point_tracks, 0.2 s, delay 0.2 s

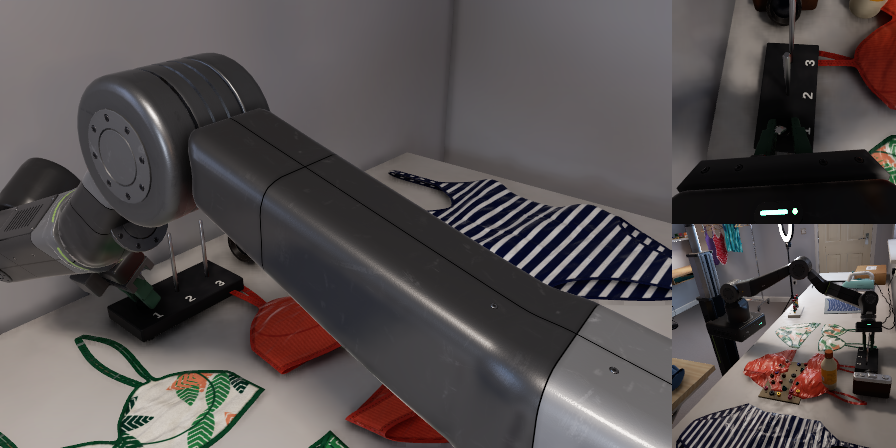R -271 101 889, 28 58 77, 85 23 -48, 20. Base. Camera 526, -1 -90 -45
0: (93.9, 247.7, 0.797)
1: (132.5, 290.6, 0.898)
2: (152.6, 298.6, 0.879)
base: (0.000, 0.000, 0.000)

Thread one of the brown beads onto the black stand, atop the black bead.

0: (94.1, 248.1, 0.797)
1: (129.2, 289.9, 0.902)
2: (156.8, 300.7, 0.875)
